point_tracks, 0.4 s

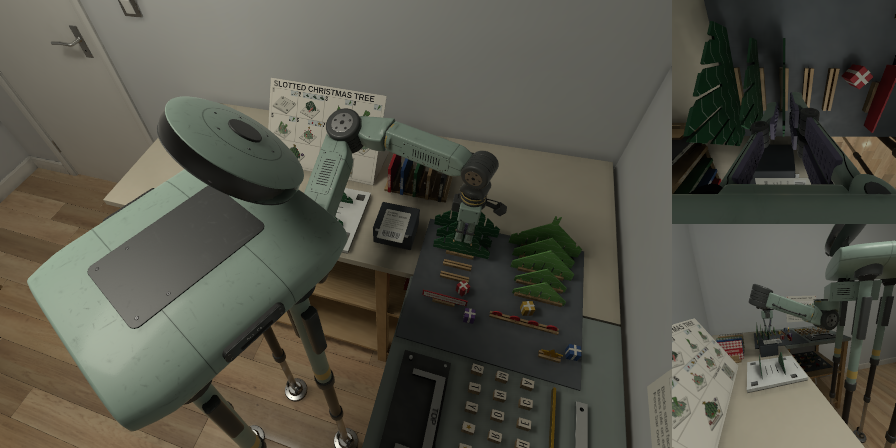R 359 27 1217, 8 63 77, -34 75 -57, 14. Base. Camera 1097, -9 -63 -77
0: (470.4, 204.1, 1.124)
1: (464.7, 228.0, 1.226)
2: (462.6, 237.2, 1.207)
base: (0.000, 0.000, 0.000)

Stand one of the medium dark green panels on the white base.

0: (470.3, 204.1, 1.124)
1: (464.2, 229.8, 1.223)
2: (462.9, 235.3, 1.211)
